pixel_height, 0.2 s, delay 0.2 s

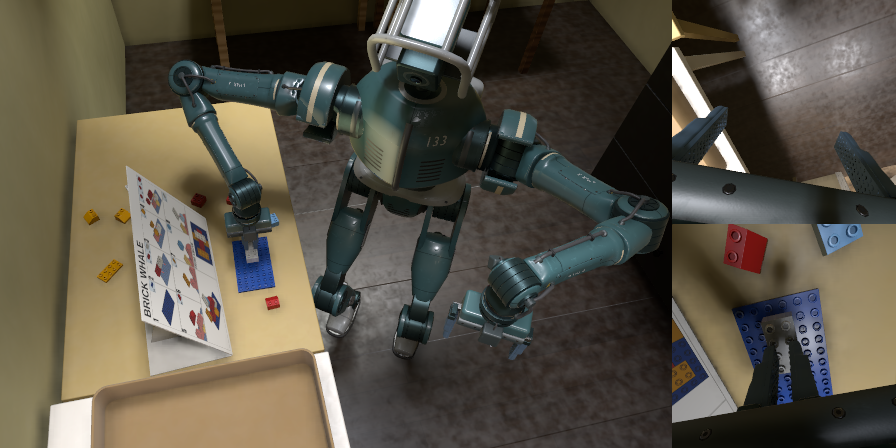R -173 1243 837, -2 100 -1, 98 2 21, 13. L 300 941 434, 0 100 0, 94 0 -33, 110. Base. Camera 1292, 3 81 59, 100 -4 0

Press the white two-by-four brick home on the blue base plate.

R250246035 L479340351
